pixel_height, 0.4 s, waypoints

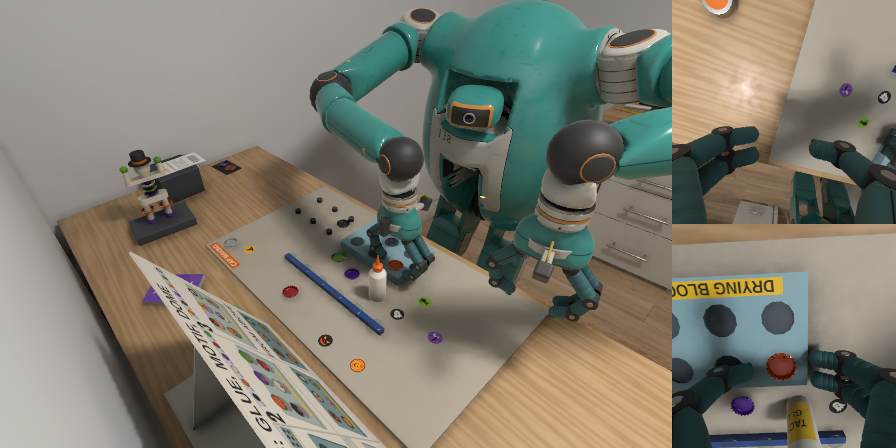R 93 530 577, 1 100 1, 66 0 -75, 53, tips 0 -38 131, 12 32 131, -12 33 130. L 260 439 392, 0 100 0, -81 0 58, 48, tips 0 33 130, 12 -32 131, -12 -32 131. Base. Camera 557, -3 59 81, 100 5 0

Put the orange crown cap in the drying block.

R395257048499501499499t500501502i500500500m500499500 L530300118500500500501t500501502i500500500m500500500 B500500500
